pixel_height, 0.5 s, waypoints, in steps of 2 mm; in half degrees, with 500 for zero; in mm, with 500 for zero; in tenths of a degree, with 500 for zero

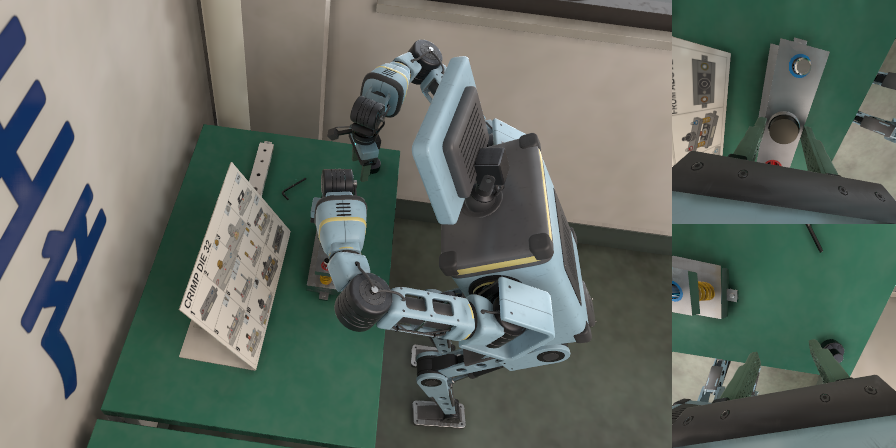R 146 1274 1120, 0 100 0, -29 0 96, 68. L 68 1289 893, -1 100 -1, 99 0 -12, 49. Base. Camera 2260, 5 81 58, 100 -6 0

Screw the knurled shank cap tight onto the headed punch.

R361163490500488500500 L332232494500496500500 B500500500
